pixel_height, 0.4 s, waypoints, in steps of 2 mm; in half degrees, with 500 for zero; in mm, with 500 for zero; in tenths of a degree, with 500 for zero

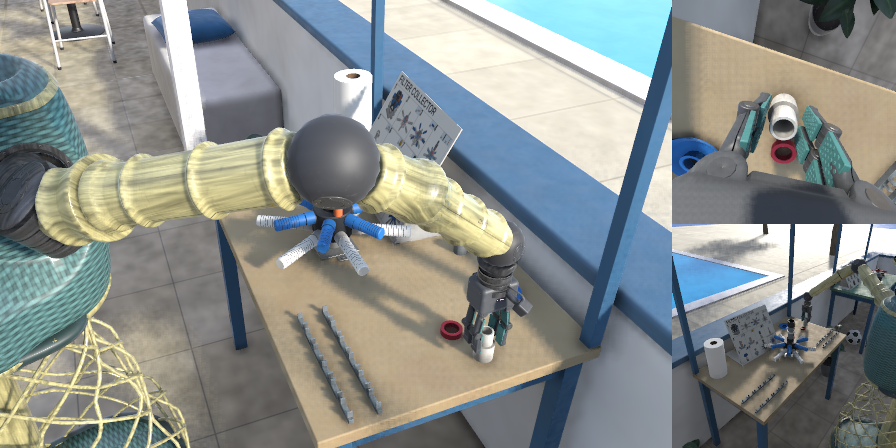R 284 916 926, 0 100 0, -93 0 -36, 44. Base. Camera 1775, -1 57 82, 100 2 0

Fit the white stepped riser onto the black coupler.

R484334429500500500458
